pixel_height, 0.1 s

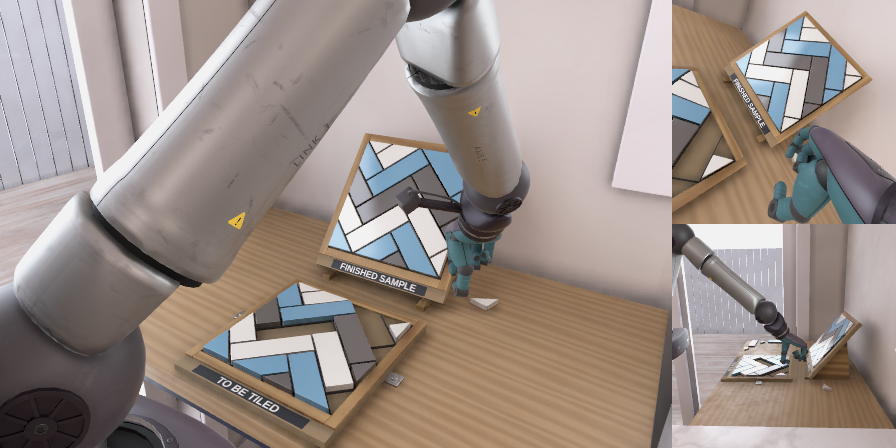R 184 403 693, 0 100 0, 10 0 100, 22, tips 16 21 106, 17 72 107, 6 44 73, -10 40 65, -21 39 58. Base. Camera 501, 0 40 92, 100 0 0

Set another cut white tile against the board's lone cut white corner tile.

R476265103500500500499t501501500i500499500m500500501r500500500l500500501 B500500500
